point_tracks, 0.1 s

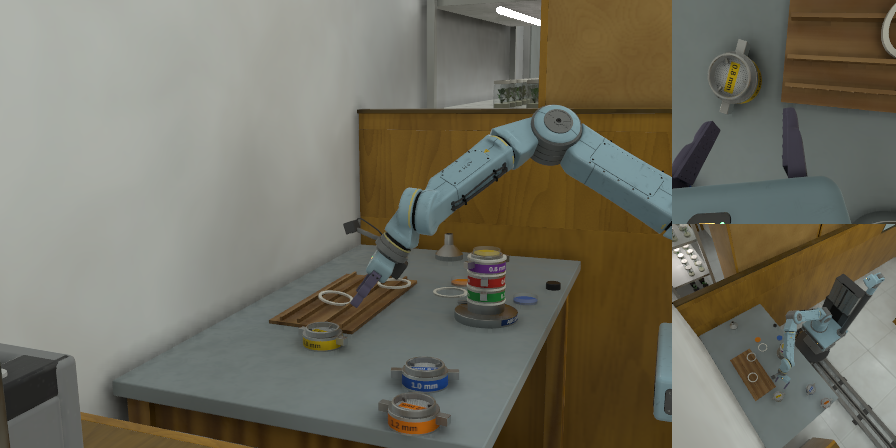R 52 128 1484, -56 79 25, 16 -20 97, 72. Base. Camera 505, -2 -98 -19
0: (397.0, 240.2, 1.454)
1: (358.5, 294.5, 1.440)
2: (364.5, 281.4, 1.529)
base: (0.000, 0.000, 0.000)

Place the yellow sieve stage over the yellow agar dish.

0: (377.6, 251.4, 1.445)
1: (337.6, 305.2, 1.427)
2: (342.2, 291.2, 1.517)
